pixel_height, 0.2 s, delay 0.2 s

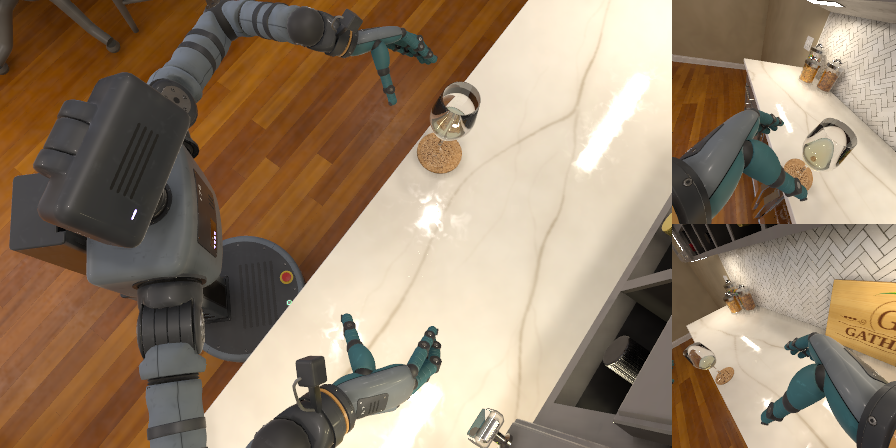R 69 667 44, 13 67 73, 98 0 -18, 96, tips 15 -12 123, 21 106 124, 4 106 126, -13 106 122, -28 104 102. L 137 785 512, 60 61 -52, -65 0 -76, 96, tips 15 12 123, 21 -106 124, 4 -106 125, -13 -107 122, -28 -105 102. Camera 984, 0 96 28, 100 0 0

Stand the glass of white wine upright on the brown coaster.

R388328317t500500500i500499500m500500500r500500500l500500500 L401072205500500500500t500500500i500501500m500500500r500500500l500500500
